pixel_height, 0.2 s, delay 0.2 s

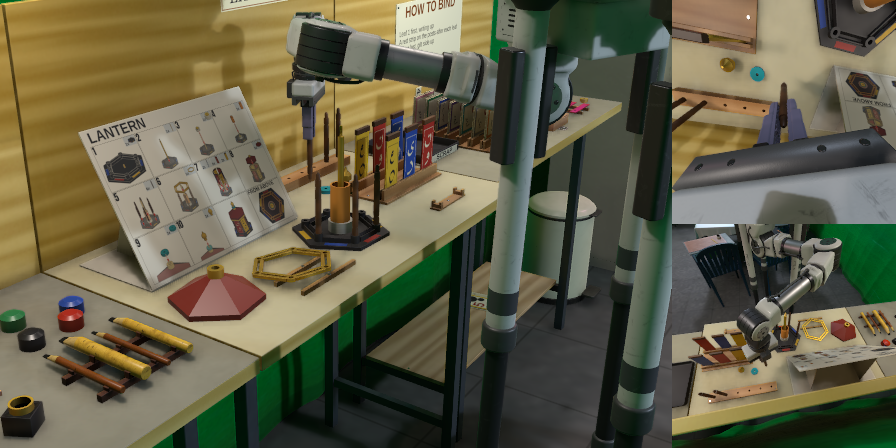R -58 521 1796, -1 100 0, -21 0 -98, 11. Base. Camera 677, 0 38 93, 100 0 0

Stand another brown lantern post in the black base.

R305146155499517500489
